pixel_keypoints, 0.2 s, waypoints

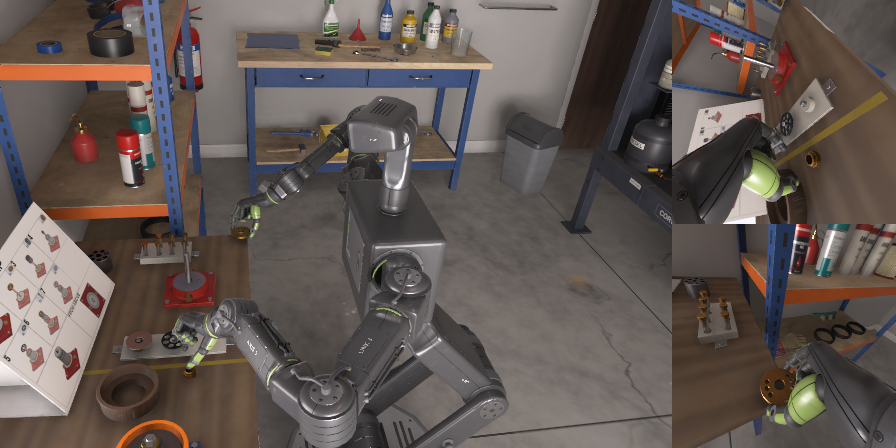R -291 20 1724, -31 94 16, -84 -35 42, 36, tips 15 12 124, 15 82 126, 6 44 64, -10 41 57, -21 40 52. L -326 288 1231, -52 81 26, 41 51 -75, 24, tips 15 -20 124, 15 -74 126, 7 -43 74, -10 -40 66, -21 -39 59. Base. Camera 992, 6 -84 -54

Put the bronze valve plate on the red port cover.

R413455492407514493397506490t501514498i501487499m500501499r499501499l500500500 L378630500355700502351684498t500500500i500500500m500500500r500500500l500500500
